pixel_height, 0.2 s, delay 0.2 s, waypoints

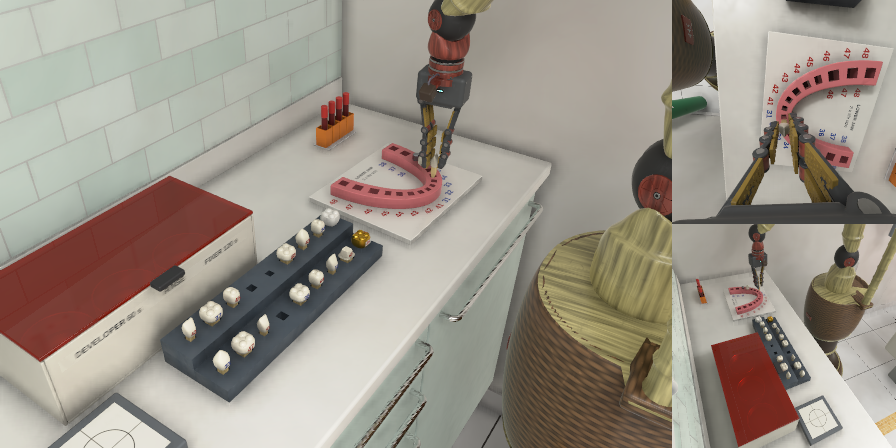R 202 604 1086, -1 100 -1, -88 0 47, 15. Camera 710, 0 58 82, 100 0 0

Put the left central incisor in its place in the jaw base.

R434161095501499500485
